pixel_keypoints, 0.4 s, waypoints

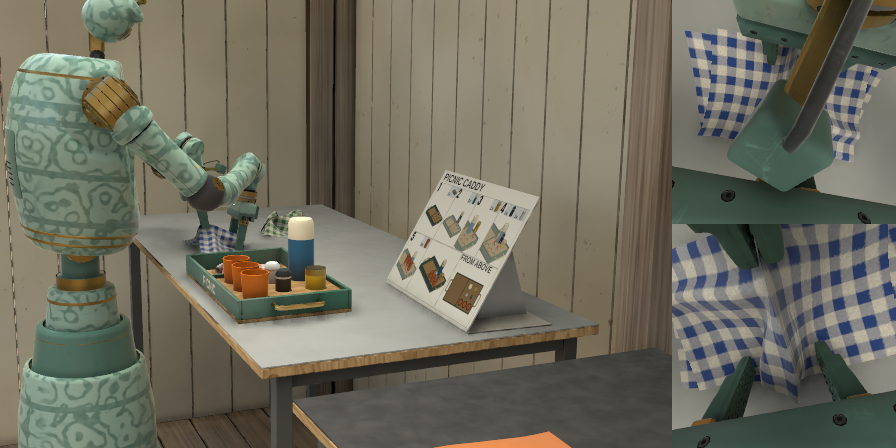R -278 54 2589, -19 97 11, -39 -18 91, 62. L -358 -1 2553, 18 95 26, 37 18 -91, 2. Base. Camera 556, 0 -98 -19

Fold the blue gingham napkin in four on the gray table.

R407465501403534497394522505 L359435500370499501369498499 B500501500
